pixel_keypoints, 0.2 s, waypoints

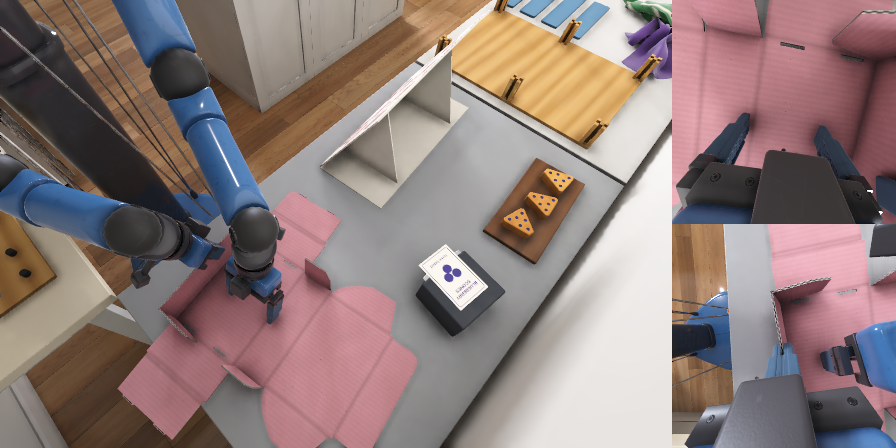R -249 55 742, 22 20 96, 82 49 -29, 3. L -170 159 740, -17 67 72, -82 -50 27, 93. Base. Camera 748, 0 -46 -89

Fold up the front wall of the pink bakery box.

R334524506367533505373540508 L409559520389586518431632517 B500500500
